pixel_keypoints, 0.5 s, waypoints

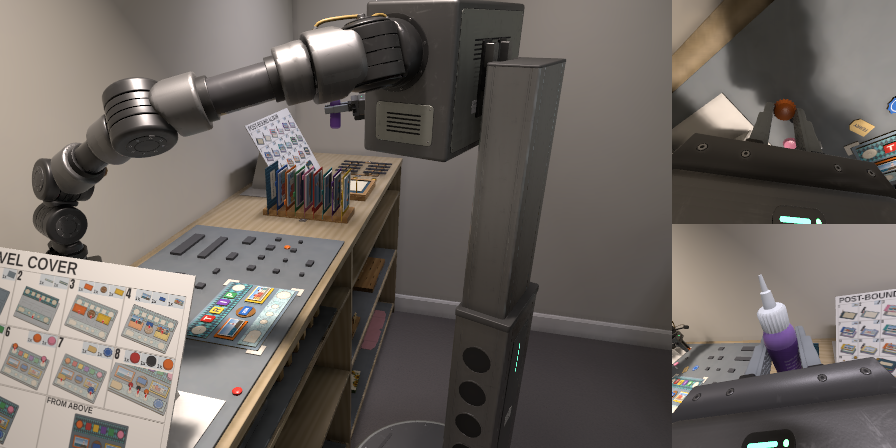R -23 -361 1551, -99 13 7, 1 -38 92, 32. L -507 189 984, 0 93 37, 88 -17 44, 29. Base. Camera 1467, 0 -93 -38

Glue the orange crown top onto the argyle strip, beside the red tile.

R529319500492328509492327490 L330547518349624512327628523 B500500500
